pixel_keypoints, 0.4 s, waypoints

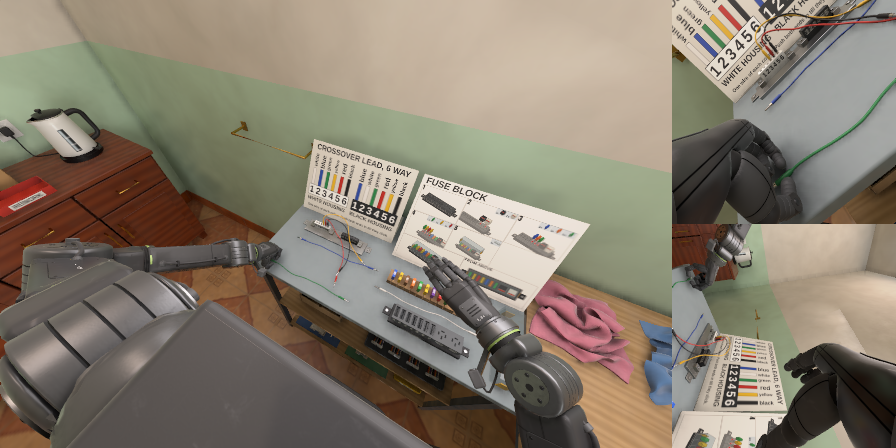R 234 130 486, 11 -18 98, -70 -71 -5, 81, tips 13 -10 103, 18 89 104, 3 90 105, -11 90 102, -24 88 86. L -220 135 798, 0 64 77, -49 67 -56, 5, tips 15 -27 90, 15 -52 91, 5 -36 63, -8 -34 55, -18 -33 50. Base. Head 29 50. Camera 700, 0 -64 -77

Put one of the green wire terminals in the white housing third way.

R633636501621612501590564501t500500500i500500500 L430528505435562501441550508t500500500i499500501m500499500r500500500l500500500 B500500500 E500500
